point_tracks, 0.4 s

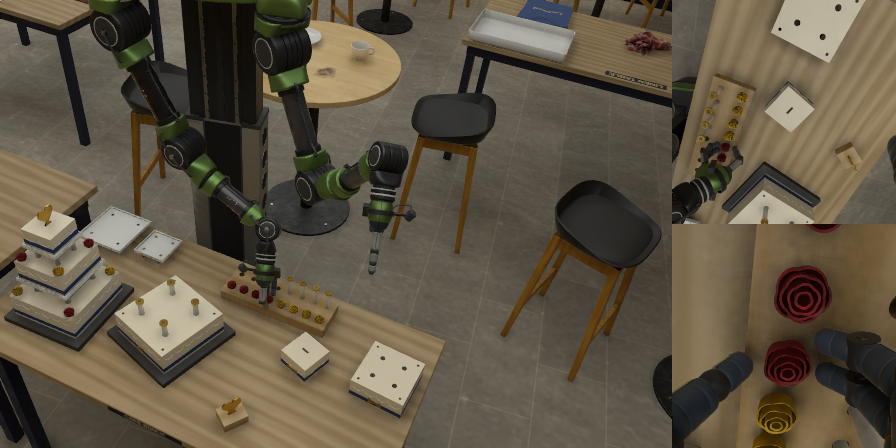R -213 231 2017, -1 76 65, 16 -65 75, 38, tips 0 -28 145, 12 27 147, -12 27 146. L 96 58 1611, -8 75 66, -13 65 -75, 126, tips 0 75 145, 12 -74 147, -12 -74 147. Base. Camera 2293, 7 -75 -66
0: (264.3, 269.8, 1.938)
1: (264.6, 303.8, 1.995)
2: (268.9, 290.3, 2.038)
3: (0.000, -0.028, 0.145)
4: (0.012, 0.027, 0.147)
5: (-0.012, 0.027, 0.146)
10: (379.5, 209.8, 1.532)
11: (371.1, 266.9, 1.556)
12: (375.9, 227.3, 1.666)
13: (0.000, 0.075, 0.145)
14: (0.012, -0.074, 0.147)
15: (-0.012, -0.074, 0.147)
base: (0.000, 0.000, 0.000)

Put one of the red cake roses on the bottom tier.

0: (264.3, 269.8, 1.939)
1: (264.8, 303.3, 1.997)
2: (268.8, 290.9, 2.037)
3: (0.000, -0.025, 0.145)
4: (0.012, 0.023, 0.146)
5: (-0.012, 0.023, 0.146)
10: (379.4, 209.7, 1.532)
11: (371.0, 266.8, 1.556)
12: (375.8, 227.2, 1.666)
